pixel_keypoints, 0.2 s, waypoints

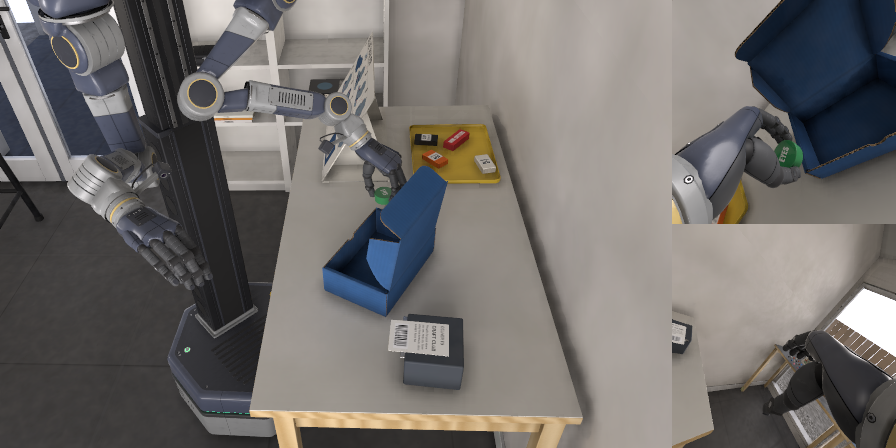R -237 84 933, 46 86 22, 58 -11 -81, 88, tips 15 -5 125, 21 98 126, 4 98 125, -12 99 122, -28 99 105. L 120 -71 1372, 16 79 59, -86 -18 48, 40, tips 15 -11 125, 24 -64 125, 7 -67 126, -10 -43 56, -22 -42 51. Base. Camera 1768, -5 -76 -65

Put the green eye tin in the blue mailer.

R316480499343576500368573500t500500500i500500500m500501500r500500500l500501499 L527431453526494453543498458t500484499i499507498m499509497r500500500l500500500 B500500499
